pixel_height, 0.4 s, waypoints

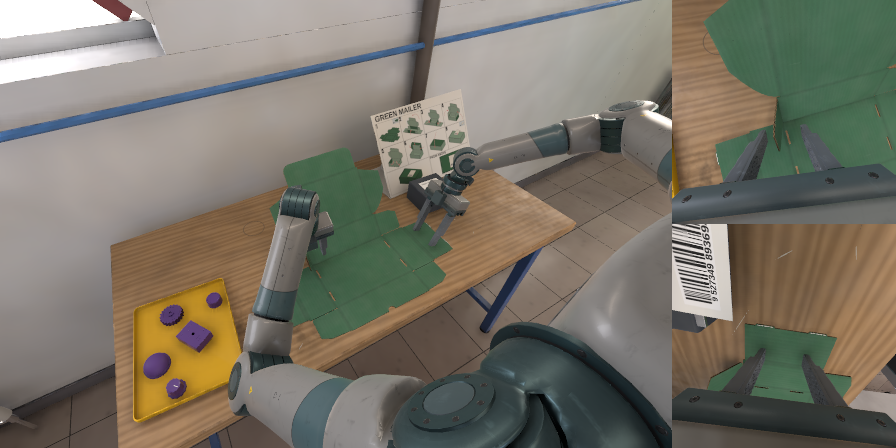R 263 743 706, -33 93 -19, 48 0 -88, 67. L -92 679 578, -1 95 30, 93 -10 34, 62. Base. Camera 762, -2 70 72, 100 3 0

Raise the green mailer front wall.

R403234052500500502489 L337258108492552510503 B500500500
